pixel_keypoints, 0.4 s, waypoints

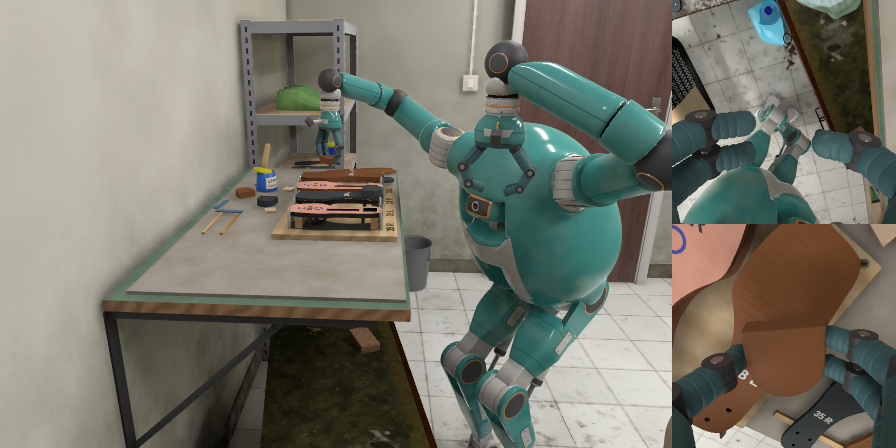R -18 -209 1646, 1 94 33, -55 -27 79, 47, tips 0 -32 145, 12 33 146, -12 32 146. L 296 -58 981, 1 94 33, -91 -13 38, 35, tips 0 27 130, 12 -26 131, -12 -26 131. Base. Camera 466, -1 -95 -33

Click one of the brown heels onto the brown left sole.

R493342501498401504489397497t500531488i500473492m500473492 L662356503641449501671454502t500500500i500501500m500501500 B505516482
